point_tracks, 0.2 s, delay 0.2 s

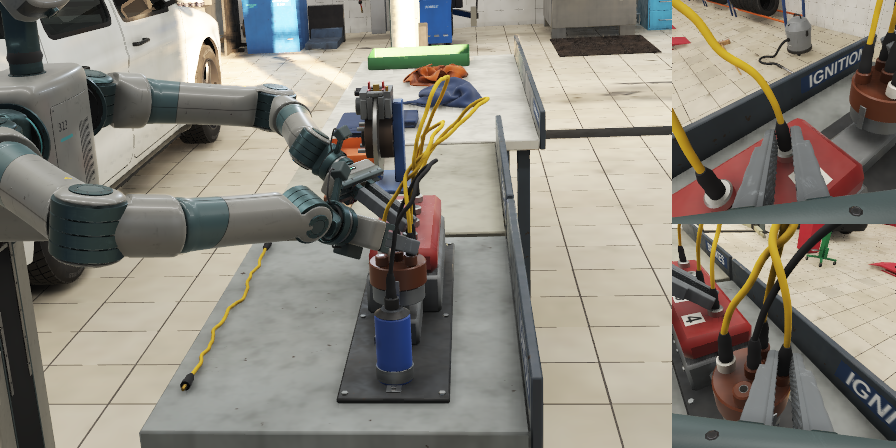R 120 36 1754, 66 20 73, 71 18 -69, 14. L 133 -4 1970, 71 57 -40, -63 27 -73, 16. Base. Camera 766, -6 -95 -30
0: (360.7, 230.7, 1.666)
1: (398.1, 242.2, 1.765)
2: (413.3, 246.1, 1.742)
10: (359.2, 186.0, 2.019)
11: (399.0, 223.6, 1.957)
12: (409.9, 218.5, 1.984)
base: (0.000, 0.000, 0.000)

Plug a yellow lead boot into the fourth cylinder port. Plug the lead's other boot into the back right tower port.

0: (360.4, 230.3, 1.666)
1: (394.7, 241.0, 1.770)
2: (416.1, 246.5, 1.737)
10: (358.8, 185.6, 2.018)
11: (396.7, 224.1, 1.952)
12: (411.3, 217.4, 1.988)
